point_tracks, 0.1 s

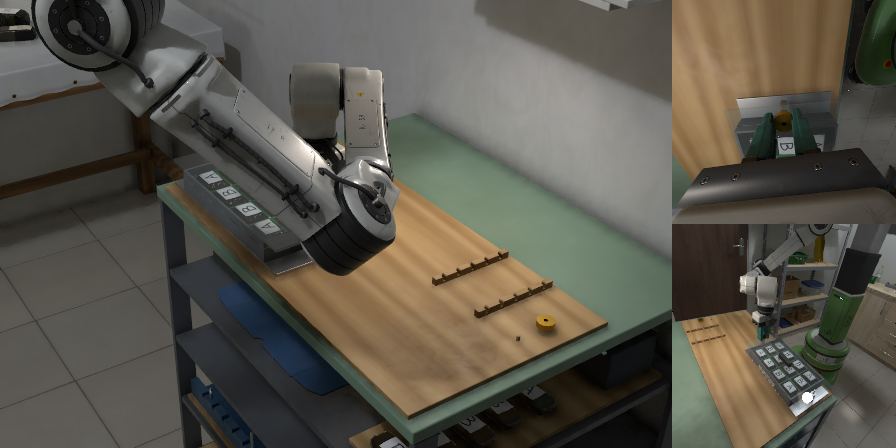R -34 -6 1538, -1 86 52, -77 32 -55, 25. Base. Camera 871, 1 -86 -52
0: (313.3, 151.5, 1.476)
1: (324.6, 214.8, 1.550)
2: (302.1, 224.1, 1.525)
base: (0.000, 0.000, 0.000)

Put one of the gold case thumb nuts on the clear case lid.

0: (313.4, 152.3, 1.476)
1: (328.3, 214.1, 1.555)
2: (298.4, 226.3, 1.522)
